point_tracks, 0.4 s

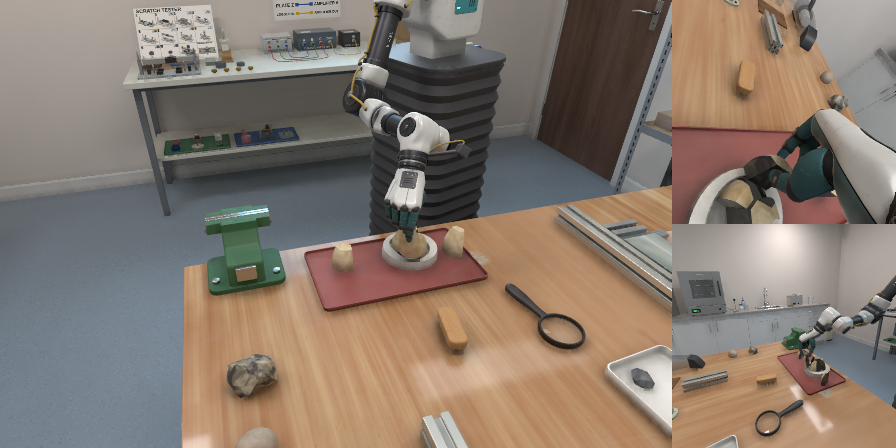R 163 21 1008, 2 87 50, -31 48 -82, 7, tips 15 31 124, 16 60 125, 7 45 63, -10 41 56, -22 41 51. Base. Camera 660, -2 -84 -54
0: (412.8, 182.5, 0.948)
1: (410.3, 229.4, 1.019)
2: (408.1, 235.4, 0.997)
3: (0.015, 0.031, 0.124)
4: (0.016, 0.060, 0.125)
5: (0.007, 0.045, 0.063)
6: (-0.010, 0.041, 0.056)
7: (-0.022, 0.041, 0.051)
base: (0.000, 0.000, 0.000)

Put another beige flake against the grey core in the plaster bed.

0: (412.9, 182.4, 0.953)
1: (410.0, 229.7, 1.021)
2: (408.3, 234.1, 1.004)
3: (0.017, 0.046, 0.120)
4: (0.018, 0.047, 0.121)
5: (0.007, 0.045, 0.062)
6: (-0.011, 0.043, 0.055)
7: (-0.022, 0.042, 0.050)
